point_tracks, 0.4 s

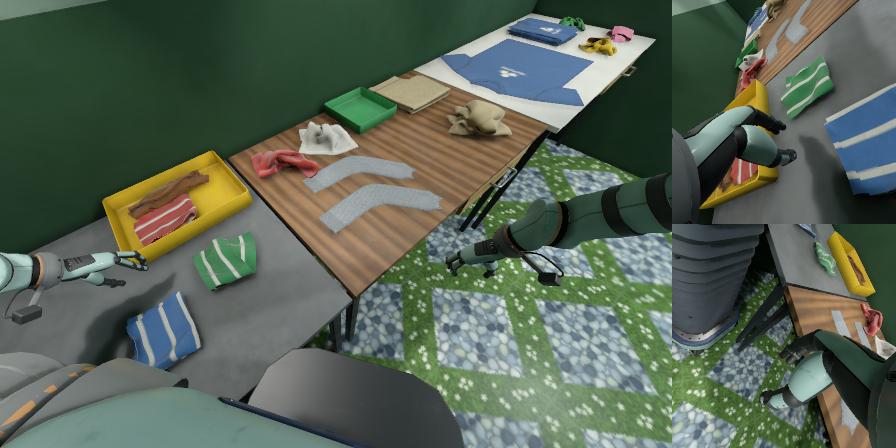R 310 113 564, 25 62 75, -93 -5 36, 53, tips 13 7 104, 18 72 106, 3 72 105. L -473 127 546, 2 62 78, -56 65 -51, 38, tips 11 -33 104, 17 -82 106, 3 -86 105. Base. Head 14 49. Camera 1385, -2 -58 -81
0: (479.0, 243.0, 0.475)
1: (487.6, 273.9, 0.551)
2: (452.0, 269.9, 0.577)
3: (0.013, 0.007, 0.104)
4: (0.018, 0.072, 0.106)
5: (0.003, 0.072, 0.105)
10: (78.0, 251.3, 0.451)
11: (109.8, 290.1, 0.531)
12: (135.9, 269.9, 0.560)
13: (0.011, -0.033, 0.104)
14: (0.017, -0.082, 0.106)
15: (0.003, -0.086, 0.105)
base: (0.000, 0.000, 0.000)
head: (0.250, 0.848)

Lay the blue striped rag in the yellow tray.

0: (478.8, 243.1, 0.475)
1: (487.4, 273.9, 0.552)
2: (451.7, 269.9, 0.578)
3: (0.013, 0.006, 0.104)
4: (0.018, 0.072, 0.105)
10: (105.8, 274.6, 0.447)
11: (131.9, 309.3, 0.528)
12: (159.6, 291.2, 0.553)
13: (0.010, -0.033, 0.104)
14: (0.017, -0.085, 0.105)
15: (0.004, -0.086, 0.105)
head: (0.248, 0.848)
